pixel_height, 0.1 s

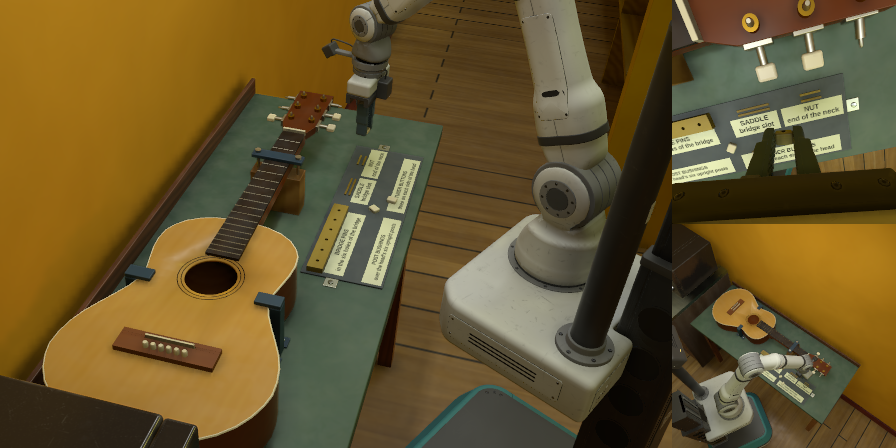R 99 824 1399, 0 100 -1, 40 1 92, 19. Base. Camera 940, 3 61 79, 100 -5 0

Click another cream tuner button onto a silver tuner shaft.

R357102140501493500481 B500500500
